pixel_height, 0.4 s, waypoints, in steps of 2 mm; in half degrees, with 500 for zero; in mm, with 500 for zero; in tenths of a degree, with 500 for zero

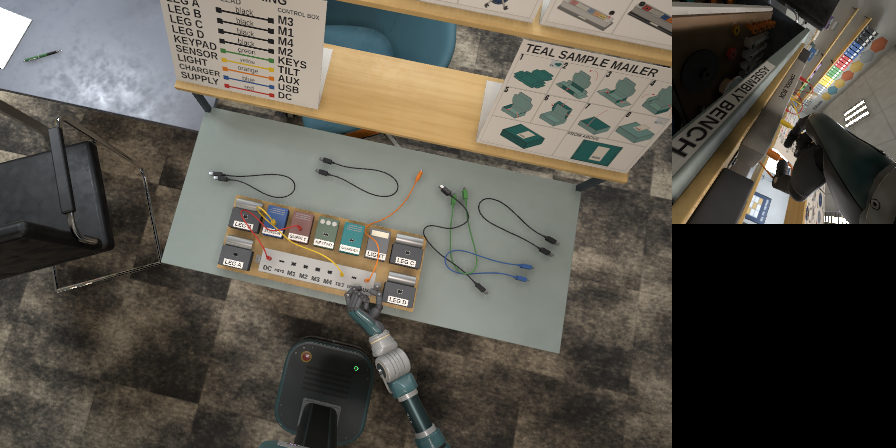R 77 1214 24, 20 18 96, -98 0 21, 10, tips 16 30 106, 17 65 108, 6 44 67, -10 42 59, -22 41 53. Base. Camera 2155, -1 99 16, 100 1 0

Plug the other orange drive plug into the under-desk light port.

R364299489464500507502t501499500i500502500m500499507r500499505l500499504 B500500500
